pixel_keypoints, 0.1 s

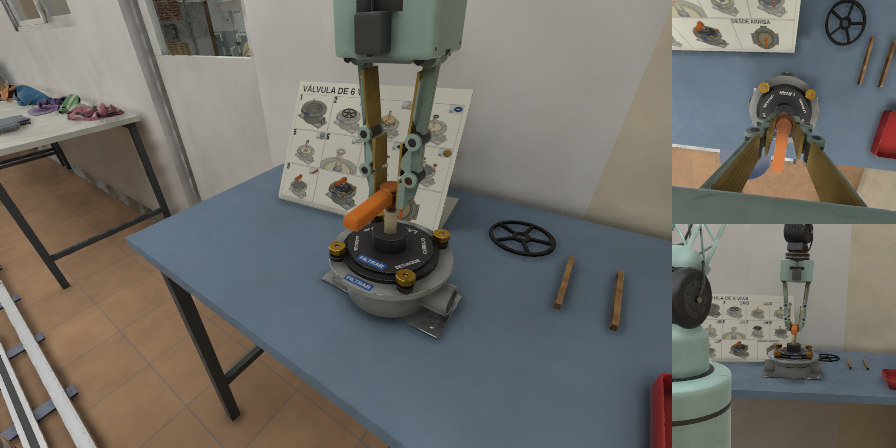R 78 -54 456, 6 84 54, 78 30 -54, 31. Base. Camera 406, -6 -84 -54

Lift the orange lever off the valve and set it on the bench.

R561297485544430483571440492 B500500500
